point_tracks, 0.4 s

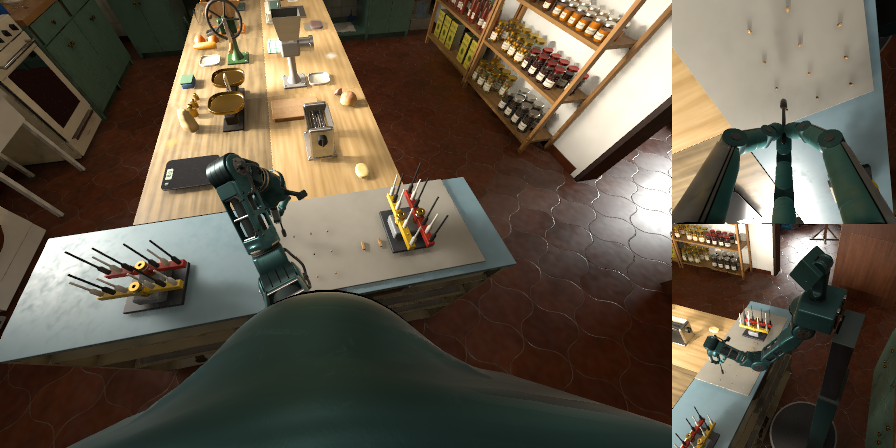R -174 -27 735, -1 53 85, -69 62 -39, 0, tips 0 -9 152, 8 5 152, -5 3 152. Base. Camera 774, 0 -53 -85
0: (267.0, 187.5, 0.634)
1: (278.8, 211.8, 0.739)
2: (273.6, 215.9, 0.731)
3: (0.000, -0.009, 0.152)
4: (0.008, 0.005, 0.152)
5: (-0.005, 0.003, 0.152)
base: (0.000, 0.000, 0.000)

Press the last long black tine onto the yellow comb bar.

0: (302.0, 184.1, 0.611)
1: (309.3, 209.6, 0.717)
2: (304.1, 213.7, 0.709)
3: (0.000, -0.002, 0.148)
4: (-0.002, -0.001, 0.146)
5: (0.005, -0.003, 0.146)
